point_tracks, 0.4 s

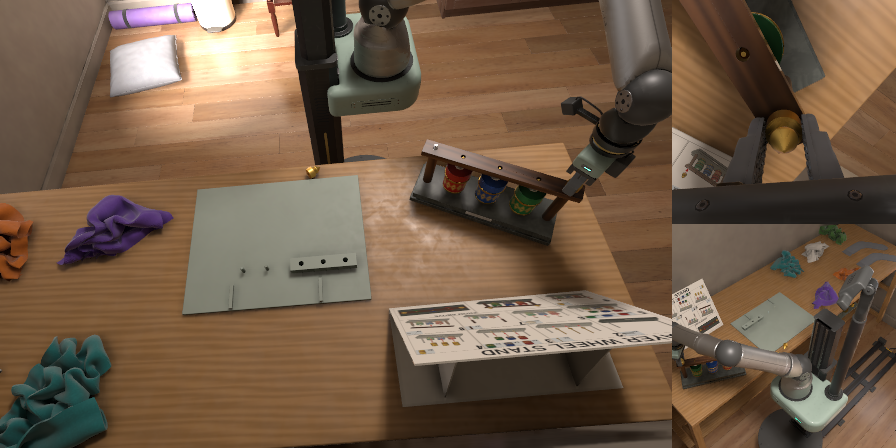R 471 -80 761, 7 47 88, 73 -63 27, 27. Base. Camera 833, -6 -47 -88
0: (608.0, 142.9, 0.655)
1: (567.7, 189.8, 0.754)
2: (581.1, 175.4, 0.767)
base: (0.000, 0.000, 0.000)

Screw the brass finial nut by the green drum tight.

0: (608.4, 143.6, 0.655)
1: (566.7, 185.0, 0.760)
2: (582.8, 180.7, 0.762)
